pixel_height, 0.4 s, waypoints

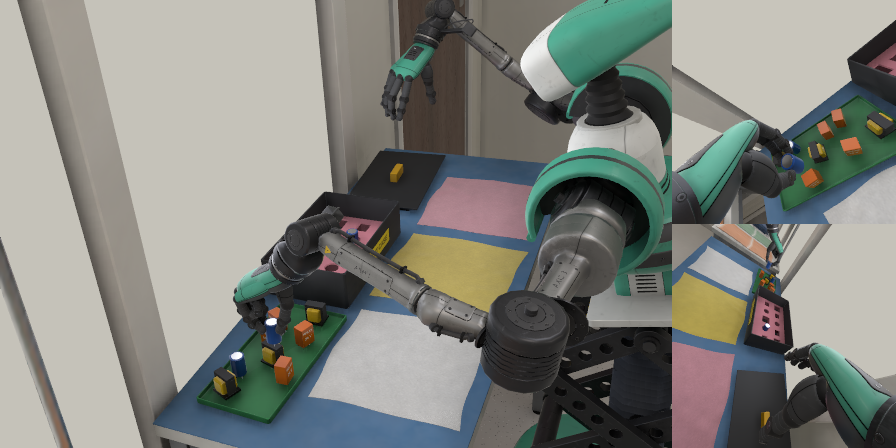R 129 627 1628, 0 100 0, -74 0 -68, 96, tips 15 -12 123, 21 106 124, 4 106 125, -13 107 122, -28 104 102. L -165 731 986, 0 100 0, 91 0 -42, 16, tips 14 -30 124, 25 -63 125, 6 -58 125, -10 -43 56, -22 -42 51. Base. Camera 849, -4 49 87, 100 8 0

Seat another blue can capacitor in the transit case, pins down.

R414106222 L288280138500498500485t502486496i498508497m500505498r500500500l500500501 B500500500
